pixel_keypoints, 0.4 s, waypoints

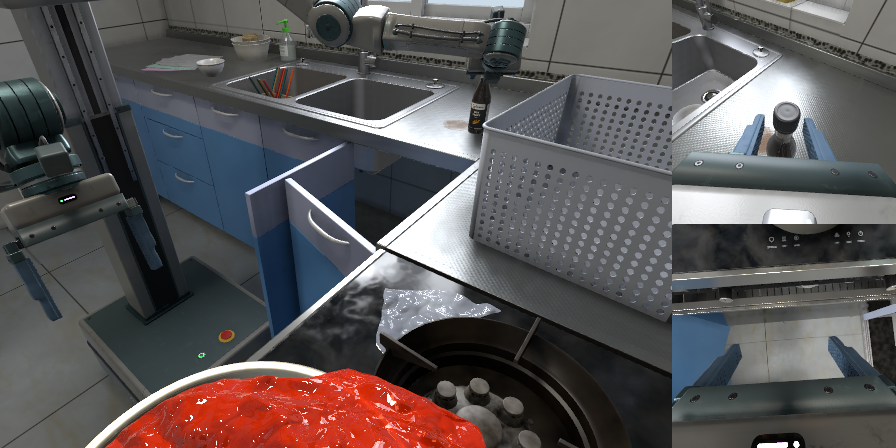R -278 71 496, 33 91 23, -65 40 -65, 110. L 373 -375 1024, 17 -7 98, 98 7 -17, 48. Camera 1222, -4 -83 -56

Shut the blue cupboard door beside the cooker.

R223448500 L644252440658282439626276449
